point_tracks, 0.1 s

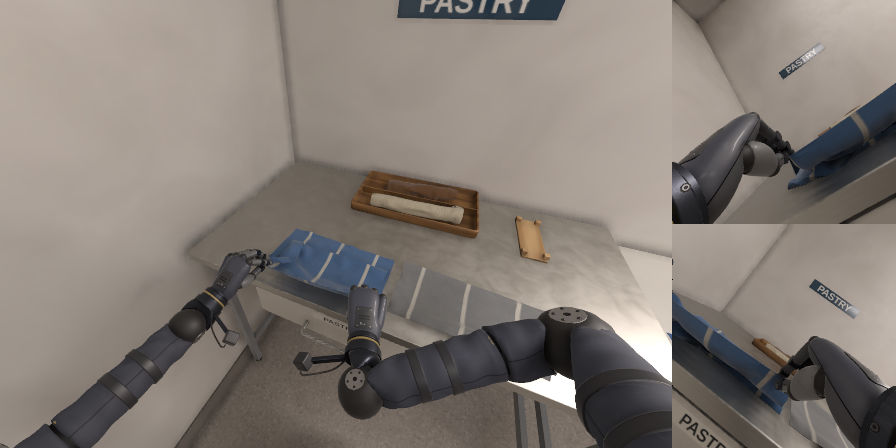R 53 169 608, 10 7 99, 9 -99 6, 0, tips 13 40 125, 17 51 126, 6 45 62, -10 43 56, -22 41 51. L -185 104 688, 46 -11 88, -25 93 25, 0, tips 12 -48 122, 22 -49 125, 3 -49 125, -13 -47 121, -27 -49 109. Base. Head 11 40. Camera 1450, 0 -77 -64
0: (356.9, 308.5, 0.489)
1: (357.4, 299.6, 0.608)
2: (358.1, 291.0, 0.609)
3: (0.013, 0.040, 0.125)
4: (0.017, 0.051, 0.126)
5: (0.006, 0.045, 0.062)
6: (-0.010, 0.043, 0.056)
7: (-0.022, 0.041, 0.051)
10: (227.6, 275.3, 0.583)
11: (264.4, 265.6, 0.691)
12: (265.8, 258.8, 0.686)
13: (0.012, -0.048, 0.122)
14: (0.022, -0.049, 0.125)
15: (0.003, -0.049, 0.125)
16: (-0.013, -0.047, 0.121)
17: (-0.027, -0.049, 0.109)
base: (0.000, 0.000, 0.000)
head: (0.200, 0.699)

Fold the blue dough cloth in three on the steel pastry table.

0: (354.2, 324.2, 0.487)
1: (354.3, 310.8, 0.607)
2: (354.9, 302.1, 0.607)
3: (0.019, 0.073, 0.109)
4: (0.023, 0.019, 0.109)
5: (0.007, 0.044, 0.063)
6: (-0.011, 0.042, 0.057)
7: (-0.021, 0.041, 0.052)
10: (223.4, 290.7, 0.585)
11: (261.6, 275.2, 0.691)
12: (262.5, 268.7, 0.684)
13: (0.018, -0.071, 0.110)
14: (0.019, -0.033, 0.118)
15: (0.004, -0.042, 0.121)
16: (-0.013, -0.048, 0.121)
head: (0.198, 0.700)
